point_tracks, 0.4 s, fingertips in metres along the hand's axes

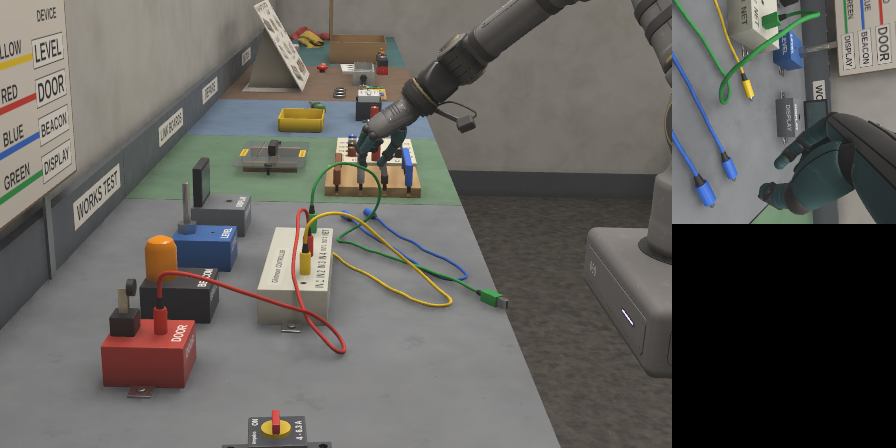R 60 -100 1437, -24 69 68, -89 12 -44, 9, tips 13 24 105, 13 55 105, 5 36 63. Base. Camera 1290, 1 -96 -29
0: (393.2, 102.7, 1.356)
1: (379.8, 160.2, 1.444)
2: (364.1, 161.8, 1.431)
3 thumb: (0.013, 0.024, 0.105)
4 index: (0.013, 0.055, 0.105)
5 middle: (0.005, 0.036, 0.063)
base: (0.000, 0.000, 0.000)

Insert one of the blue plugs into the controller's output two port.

0: (392.9, 149.0, 1.385)
1: (383.1, 202.5, 1.474)
2: (367.1, 204.0, 1.464)
3 thumb: (0.013, 0.024, 0.104)
